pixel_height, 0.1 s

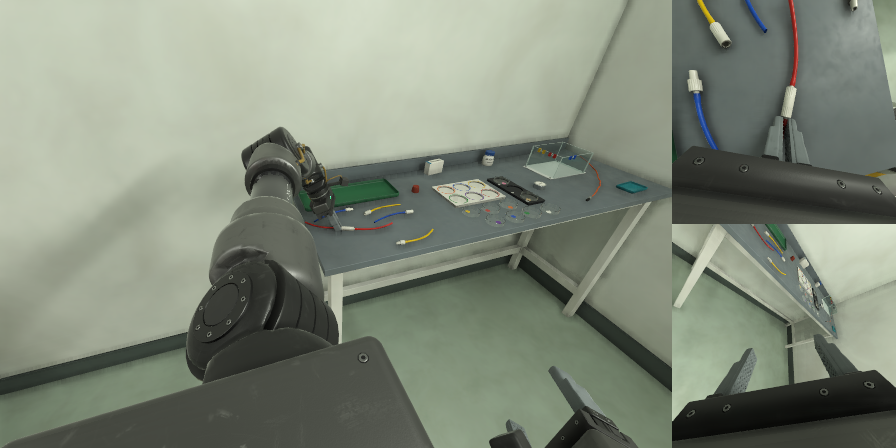R 242 381 169, 28 41 86, 41 -87 28, 80. L 5 561 804, 42 91 -4, -8 0 -100, 6. Camera 576, 0 57 82, 100 0 0

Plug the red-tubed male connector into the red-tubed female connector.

R538406195 L336225015500499500526
